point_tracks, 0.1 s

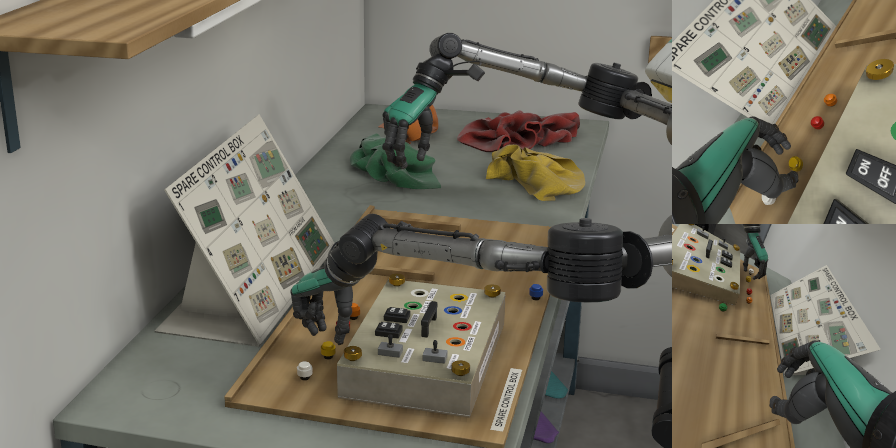R 144 -128 2155, 2 92 39, -77 26 -58, 37, tips 15 21 124, 23 72 125, 6 73 125, -10 40 66, -21 39 60. L -12 169 1773, 3 92 39, 67 27 -69, 34, tips 15 -22 125, 23 -71 125, 6 -71 125, -10 -40 66, -21 -39 60. Base. Camera 898, -2 -92 -38
0: (409.9, 96.4, 2.108)
1: (420.4, 153.2, 2.171)
2: (398.8, 160.0, 2.138)
3: (0.015, 0.021, 0.124)
4: (0.023, 0.072, 0.125)
5: (0.006, 0.073, 0.125)
6: (-0.010, 0.040, 0.066)
7: (-0.021, 0.039, 0.060)
10: (325.0, 260.5, 1.727)
11: (338.8, 335.2, 1.754)
12: (316.1, 323.8, 1.792)
13: (0.015, -0.022, 0.125)
14: (0.023, -0.071, 0.125)
15: (0.006, -0.071, 0.125)
16: (-0.010, -0.040, 0.066)
17: (-0.021, -0.039, 0.060)
base: (0.000, 0.000, 0.000)

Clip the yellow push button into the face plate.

0: (410.0, 96.5, 2.108)
1: (420.5, 153.3, 2.171)
2: (398.8, 160.0, 2.138)
4: (0.023, 0.073, 0.125)
7: (-0.021, 0.039, 0.059)
10: (324.9, 267.9, 1.731)
11: (338.7, 342.4, 1.759)
12: (316.0, 330.8, 1.796)
17: (-0.021, -0.040, 0.059)
